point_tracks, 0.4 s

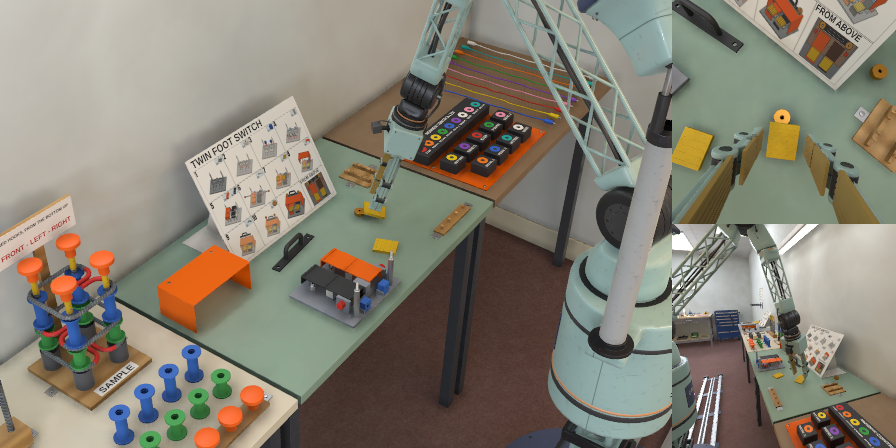R 111 -79 2443, -30 76 58, 5 -59 80, 63. Base. Camera 1443, 1 -81 -59
0: (391.5, 157.6, 2.374)
1: (376.4, 202.5, 2.410)
2: (376.6, 184.8, 2.477)
base: (0.000, 0.000, 0.000)

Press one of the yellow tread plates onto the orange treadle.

0: (391.4, 166.2, 2.389)
1: (376.1, 210.6, 2.425)
2: (376.4, 192.9, 2.492)
